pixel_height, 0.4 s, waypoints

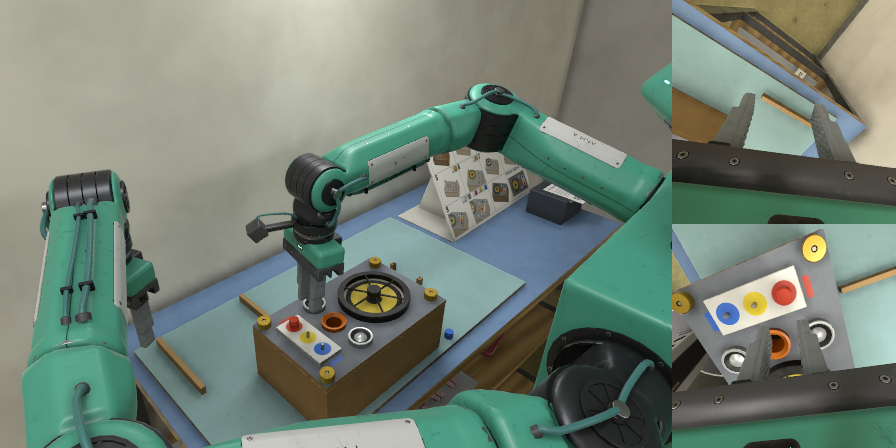R -42 528 645, -7 100 -4, -55 0 84, 26. L -296 494 531, 1 100 1, -92 0 39, 56. Base. Camera 716, 0 51 86, 100 0 0

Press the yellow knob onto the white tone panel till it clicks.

R387272190489500516504 L127329222 B500500500
